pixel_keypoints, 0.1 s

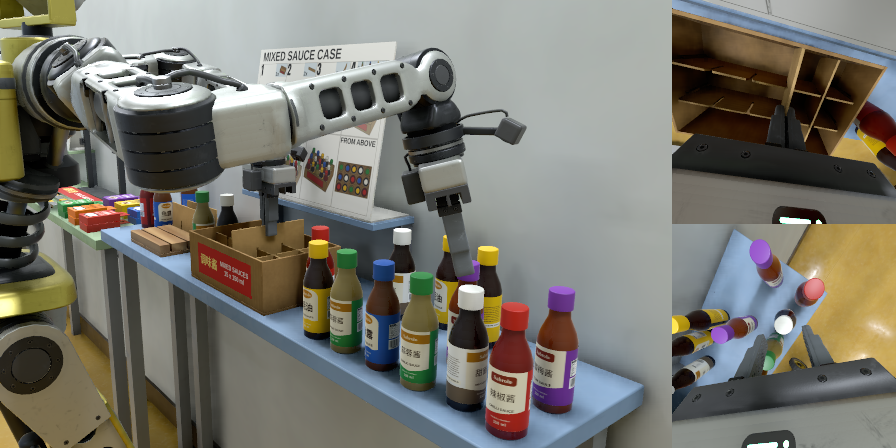R 146 39 725, 25 95 19, -12 22 -97, 50. L -123 9 1152, -1 97 23, 62 19 -76, 2. Base. Camera 390, 0 -97 -23

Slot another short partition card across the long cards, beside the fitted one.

R600400500 L432425504435521506431519502 B500500500
